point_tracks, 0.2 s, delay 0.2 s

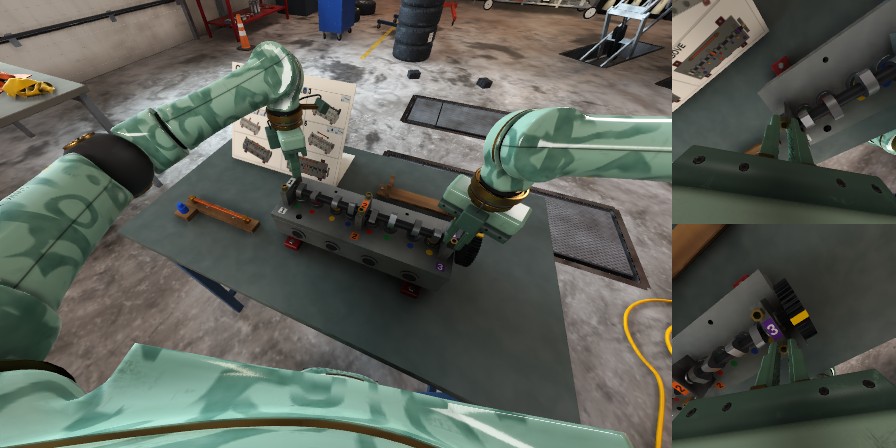R 229 31 432, 0 59 80, 72 56 -41, 12. L -100 -134 552, 0 59 80, 34 76 -56, 12. Base. Camera 531, 0 -59 -80
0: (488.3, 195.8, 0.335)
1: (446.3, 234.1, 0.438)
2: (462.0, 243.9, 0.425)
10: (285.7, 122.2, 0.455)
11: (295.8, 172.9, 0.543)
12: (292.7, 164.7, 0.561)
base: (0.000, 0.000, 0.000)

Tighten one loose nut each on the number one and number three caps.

0: (489.6, 195.1, 0.335)
1: (443.8, 230.9, 0.442)
2: (466.5, 246.3, 0.421)
10: (285.8, 122.3, 0.456)
11: (296.3, 175.3, 0.539)
12: (292.5, 162.6, 0.567)
